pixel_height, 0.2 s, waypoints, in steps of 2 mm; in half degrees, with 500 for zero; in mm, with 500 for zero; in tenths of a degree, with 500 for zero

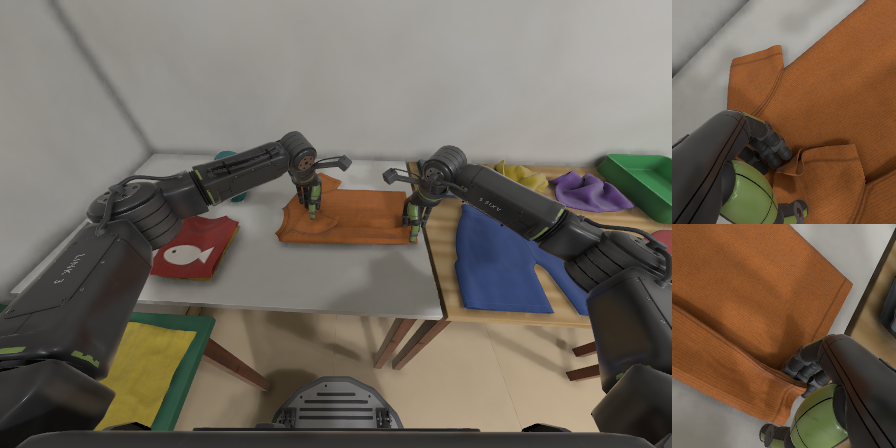R 201 493 403, -3 90 -43, 6 43 90, 40, tips 15 17 124, 21 73 124, 4 72 125, -13 75 122, -28 77 109. L -64 485 483, -1 96 -29, -6 -29 -96, 42, tips 15 -17 124, 21 -75 125, 4 -73 125, -13 -73 122, -28 -75 109. Base. Camera 1299, 0 75 66, 100 0 0

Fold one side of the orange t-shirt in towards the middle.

R409231403500500500504t500500500i500506501m500505501r500501500l500501500 L314208407500500500501t500500500i500499500m500498500r500498500l501498500 B500500500
